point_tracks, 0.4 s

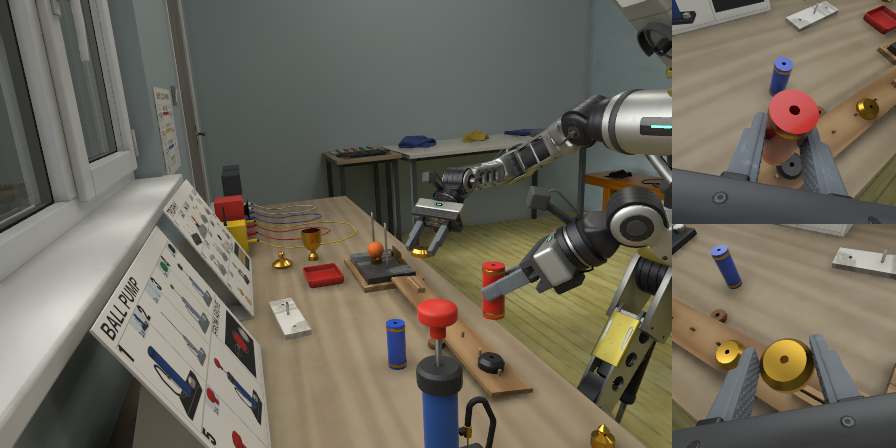R 185 51 1081, -50 74 -46, -78 -15 61, 44. L 235 94 735, -63 49 60, 55 -25 79, 29. Base. Camera 463, -8 -96 -25
0: (442.6, 206.5, 1.136)
1: (433.7, 249.0, 1.061)
2: (407.5, 243.6, 1.100)
10: (568.4, 248.8, 0.663)
11: (499.1, 280.8, 0.754)
12: (489.2, 292.4, 0.716)
base: (0.000, 0.000, 0.000)

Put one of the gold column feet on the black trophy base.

0: (434.5, 179.5, 1.179)
1: (412.4, 217.6, 1.123)
2: (396.2, 213.3, 1.166)
10: (568.5, 248.7, 0.663)
11: (498.2, 281.9, 0.750)
12: (490.3, 291.1, 0.719)
